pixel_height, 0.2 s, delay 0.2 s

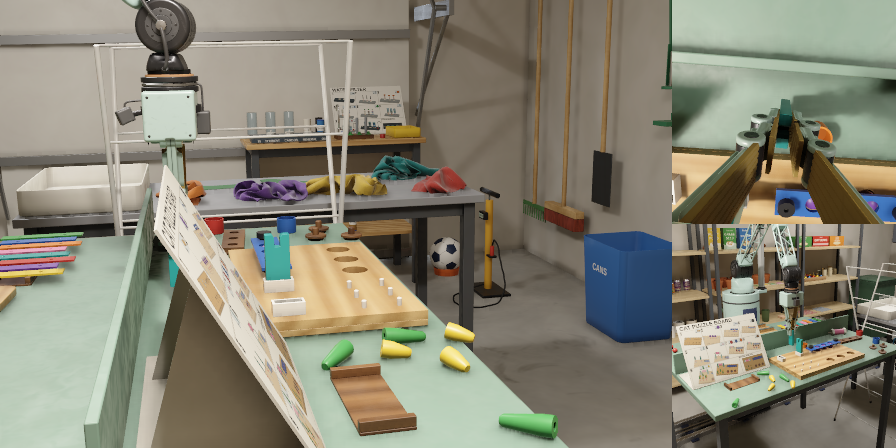R -267 282 1286, -1 100 1, -13 -1 99, 13. Base. Camera 396, 0 20 98, 100 2 0

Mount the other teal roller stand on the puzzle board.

R220231134500497499487
